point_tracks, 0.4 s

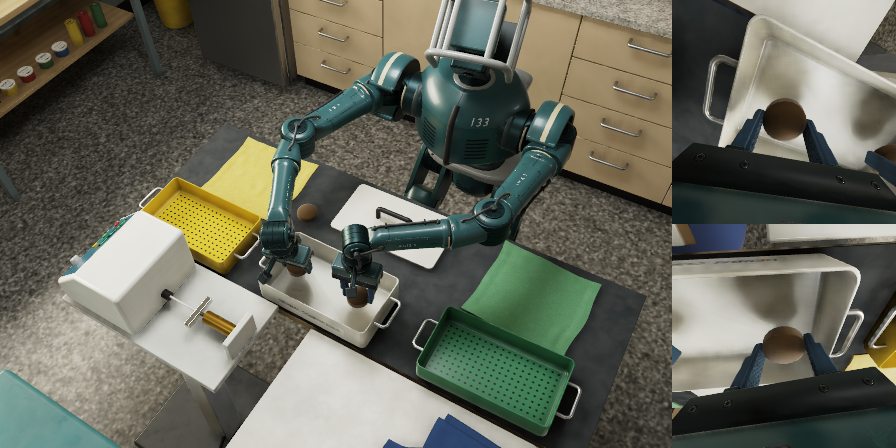R -98 104 1662, 17 37 91, -93 -25 27, 54. L 54 170 1600, 6 63 77, -93 -25 28, 54. Base. Camera 1420, -6 -63 -77
0: (284.6, 248.3, 1.552)
1: (309.6, 268.2, 1.651)
2: (282.7, 260.4, 1.672)
10: (355.9, 264.1, 1.508)
11: (343.2, 288.8, 1.611)
12: (371.9, 297.5, 1.590)
base: (0.000, 0.000, 0.000)

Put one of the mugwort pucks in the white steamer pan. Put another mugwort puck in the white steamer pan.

0: (286.8, 260.5, 1.590)
1: (309.0, 279.0, 1.690)
2: (286.3, 272.2, 1.708)
10: (356.6, 276.5, 1.546)
11: (345.9, 300.5, 1.648)
12: (370.1, 307.9, 1.630)
